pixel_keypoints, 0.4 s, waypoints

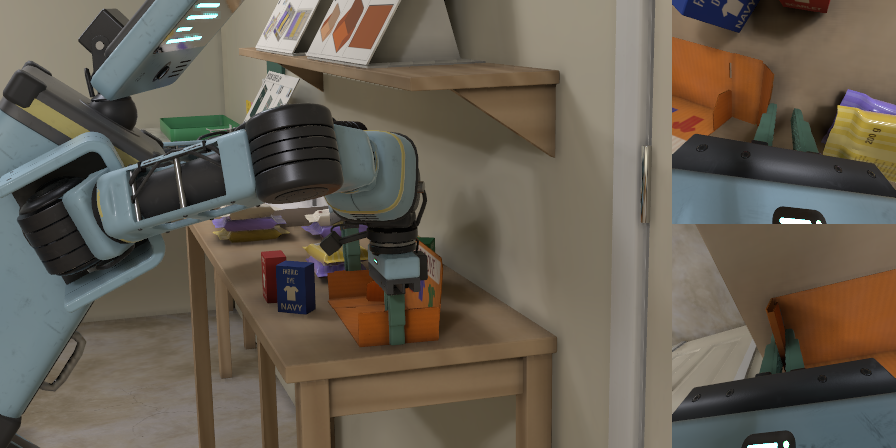R 83 153 1509, 4 98 20, -19 -19 96, 6. L 28 70 1794, 8 99 -6, -15 7 99, 22. Base. Camera 461, -3 -98 -20

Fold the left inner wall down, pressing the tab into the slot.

R555541501559670502556664499 L513471489517581489522579486 B500500500
